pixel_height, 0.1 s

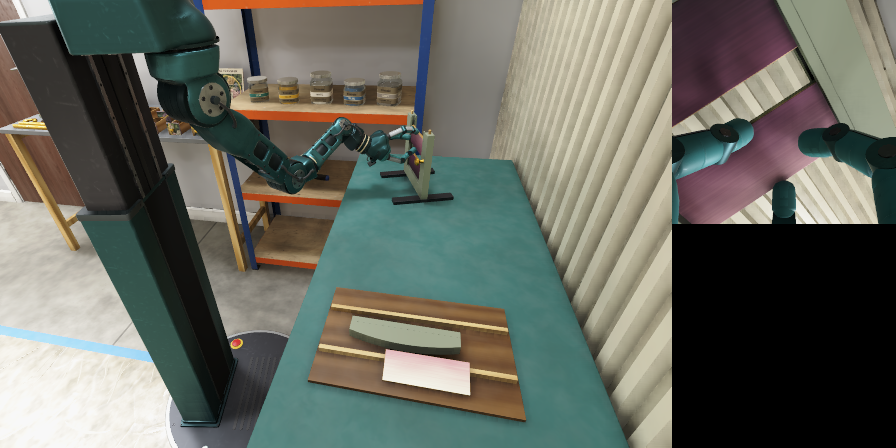R 229 470 1162, 94 -2 34, -18 -87 46, 44, tips 0 -34 153, 18 10 149, -32 18 153. Base. Camera 637, -2 57 82, 100 4 0

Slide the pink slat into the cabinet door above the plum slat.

R409142154500500500485t500510497i501500500m514492496
